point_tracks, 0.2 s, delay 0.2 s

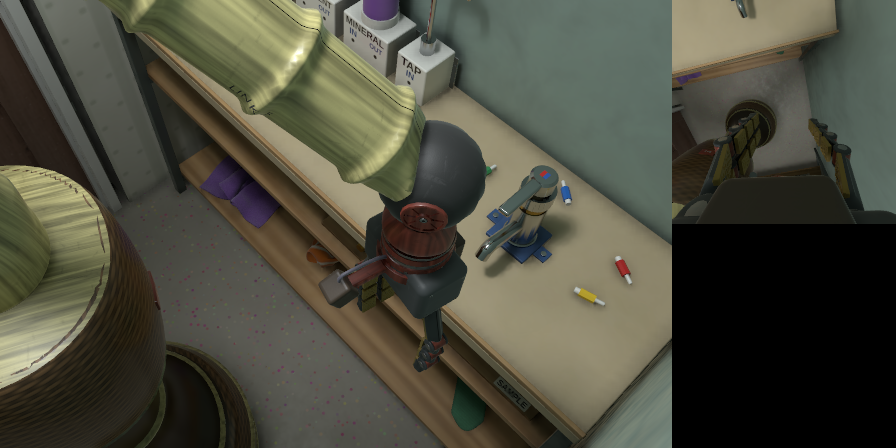R 70 112 737, 0 54 84, 53 72 -45, 79. Camera 973, 0 -53 -85
0: (409.3, 273.1, 0.636)
1: (373.9, 290.2, 0.760)
2: (425.1, 360.8, 0.715)

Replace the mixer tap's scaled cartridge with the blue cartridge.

0: (469.9, 199.0, 0.692)
1: (430.5, 232.0, 0.811)
2: (477.1, 279.9, 0.776)
